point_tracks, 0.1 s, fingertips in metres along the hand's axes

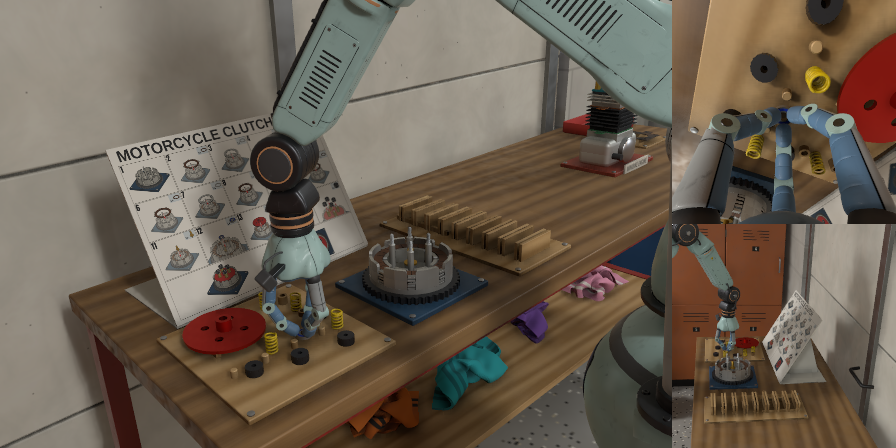R -48 147 899, 7 93 36, -62 -24 75, 9, tips 0 -12 145, 12 6 145, -11 6 145. Base. Camera 1334, -6 -93 -37
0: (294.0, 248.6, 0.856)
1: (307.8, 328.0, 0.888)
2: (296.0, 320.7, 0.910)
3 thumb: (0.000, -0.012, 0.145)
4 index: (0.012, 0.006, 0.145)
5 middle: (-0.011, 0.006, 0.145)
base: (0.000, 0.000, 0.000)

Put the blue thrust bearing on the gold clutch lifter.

0: (298.1, 218.8, 0.847)
1: (309.9, 299.0, 0.883)
2: (301.7, 294.5, 0.898)
3 thumb: (0.000, -0.005, 0.142)
4 index: (0.001, 0.000, 0.139)
5 middle: (-0.001, 0.000, 0.139)
